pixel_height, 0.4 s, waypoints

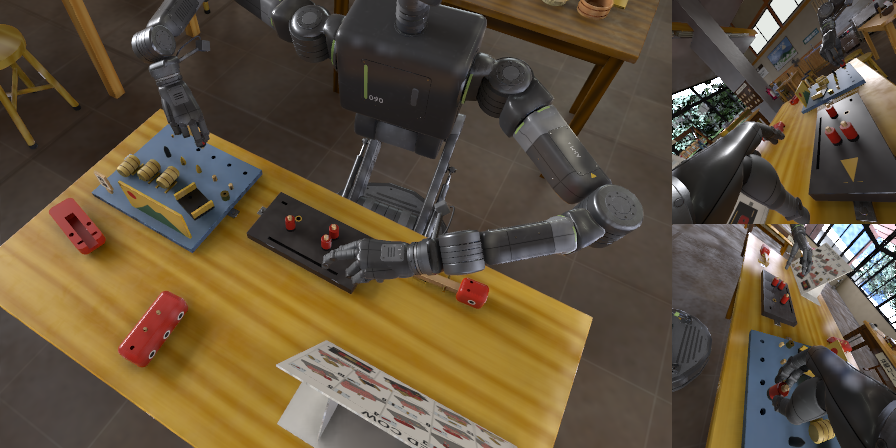R -325 836 808, 0 100 -1, 50 -1 -86, 14, tips 15 33 124, 24 62 125, 6 61 125, -10 42 57, -21 40 52. L 47 819 434, -43 90 5, 90 43 -10, 96, tips 15 12 123, 23 -106 124, 6 -106 125, -10 -40 66, -21 -39 60. Base. Camera 900, 1 83 55, 100 -1 0

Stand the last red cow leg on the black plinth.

R224152071500483499486t501515495i498492497m500493497r500500499l500501499 L354269081500500500500t500500500i499500500m500500500r500500500l500500500 B500500500
